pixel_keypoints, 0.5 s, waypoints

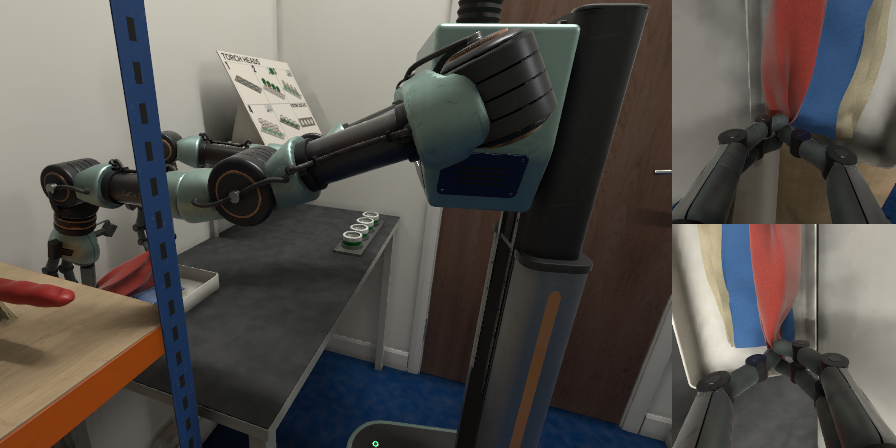R -432 51 849, -27 92 28, -91 -34 24, 0, tips 0 -13 143, 12 -3 143, -12 -4 144. L -497 132 684, -32 86 41, 89 42 -18, 0, tips 0 2 142, 12 -3 148, -12 -8 142. Base. Camera 1216, 3 -94 -34

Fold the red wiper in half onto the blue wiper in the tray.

R328468505328543500321540501t500522488i500485491m500482489 L244531498249615497241609498t500478486i500526485m500509496 B500500500
